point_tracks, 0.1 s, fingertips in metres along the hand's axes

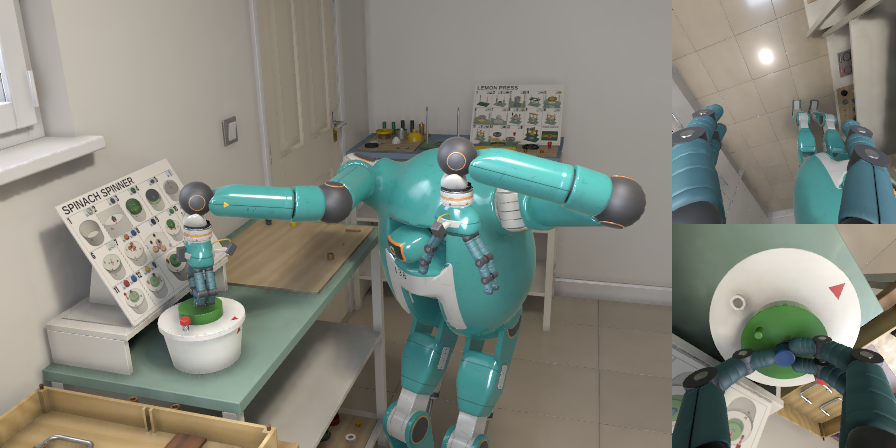R -296 172 1500, -2 96 29, 48 26 -84, 14, tips 0 -17 130, 12 13 130, -12 15 131. L 231 99 1319, 5 94 33, -76 -18 62, 126, tips 0 75 145, 12 -74 147, -12 -74 147. Base. Camera 775, -5 -94 -33
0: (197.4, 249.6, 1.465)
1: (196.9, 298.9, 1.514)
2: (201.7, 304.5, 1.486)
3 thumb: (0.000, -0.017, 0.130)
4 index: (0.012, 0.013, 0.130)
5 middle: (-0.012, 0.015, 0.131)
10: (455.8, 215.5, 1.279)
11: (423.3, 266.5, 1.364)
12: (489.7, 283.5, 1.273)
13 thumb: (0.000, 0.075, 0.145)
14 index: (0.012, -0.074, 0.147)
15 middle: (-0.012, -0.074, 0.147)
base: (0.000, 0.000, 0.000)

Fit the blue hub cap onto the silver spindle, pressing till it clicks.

0: (197.7, 251.8, 1.467)
1: (198.1, 302.1, 1.510)
2: (201.0, 305.4, 1.493)
3 thumb: (0.000, -0.005, 0.123)
4 index: (0.012, 0.003, 0.124)
5 middle: (-0.012, 0.004, 0.124)
10: (455.7, 215.6, 1.279)
11: (423.3, 266.5, 1.364)
12: (489.7, 283.5, 1.273)
